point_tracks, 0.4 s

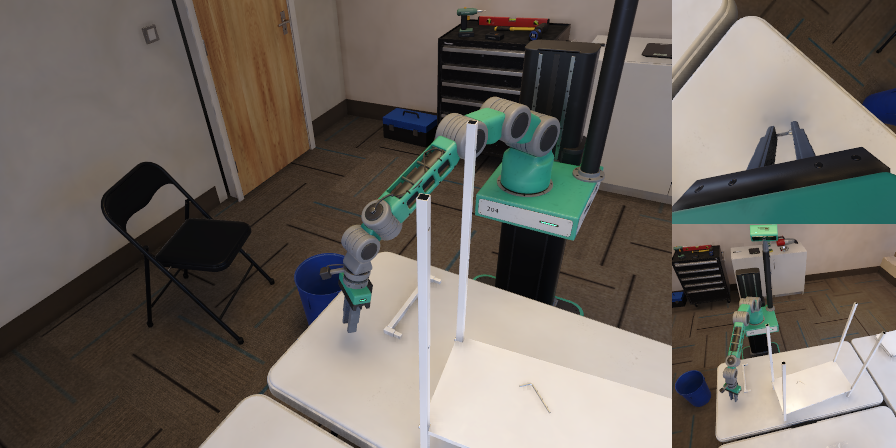R 37 269 1315, -9 85 52, -33 -52 79, 26. Camera 1050, -11 -81 -58
0: (353.4, 287.9, 1.252)
1: (351.7, 328.2, 1.297)
2: (345.7, 316.7, 1.333)

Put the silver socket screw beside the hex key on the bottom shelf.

0: (384.7, 277.9, 1.236)
1: (380.6, 316.9, 1.286)
2: (376.7, 312.4, 1.301)
